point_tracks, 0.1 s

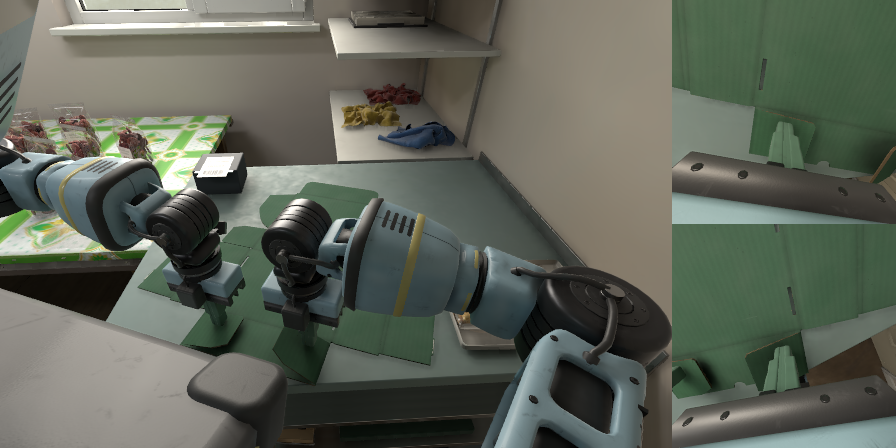R -42 180 538, 2 80 60, 96 16 -25, 0. L -204 162 585, 1 79 61, 95 18 -25, 0. Base. Camera 503, -1 -80 -61
0: (302.8, 283.7, 0.465)
1: (302.7, 333.8, 0.540)
2: (314.3, 336.9, 0.535)
10: (200.0, 266.4, 0.512)
11: (222.7, 317.1, 0.583)
12: (212.8, 314.3, 0.588)
base: (0.000, 0.000, 0.000)

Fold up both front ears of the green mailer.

0: (300.4, 289.0, 0.473)
1: (300.3, 337.1, 0.549)
2: (311.8, 340.2, 0.544)
10: (200.4, 267.4, 0.514)
11: (222.8, 318.0, 0.584)
12: (212.9, 315.2, 0.589)
